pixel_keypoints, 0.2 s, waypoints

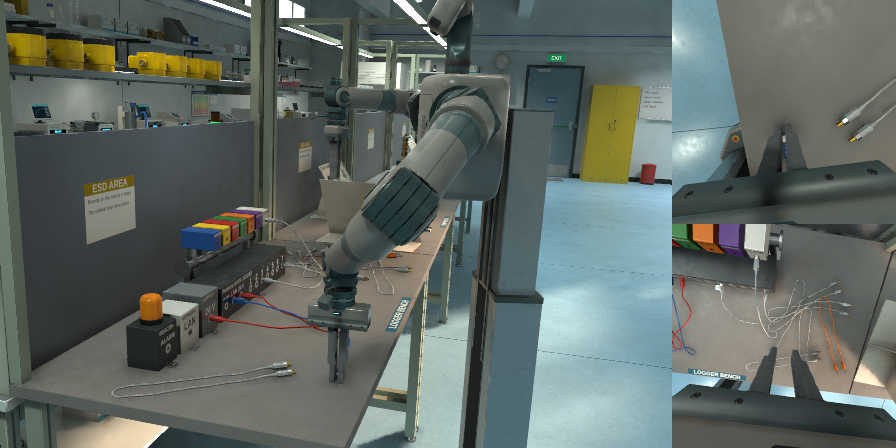R -4 -167 2039, -4 98 20, 27 -19 94, 27. L 2 330 1308, -4 98 20, -97 -8 21, 7. Base. Camera 1405, 4 -98 -21

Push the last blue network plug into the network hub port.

R495372495490426491495425496 L503634497496712496505713498 B500500500
